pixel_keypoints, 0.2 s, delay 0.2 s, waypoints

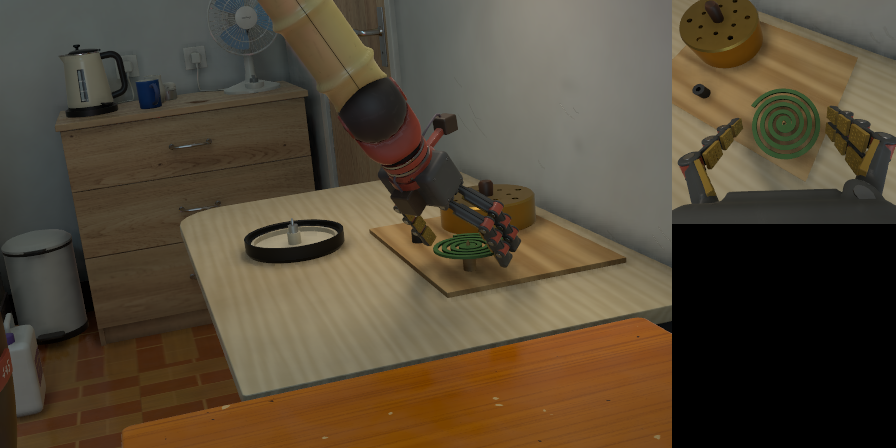R 185 32 1246, 51 62 60, 70 11 -71, 127. Camera 417, -11 -96 -26

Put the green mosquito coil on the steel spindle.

R592450500596524494667541507
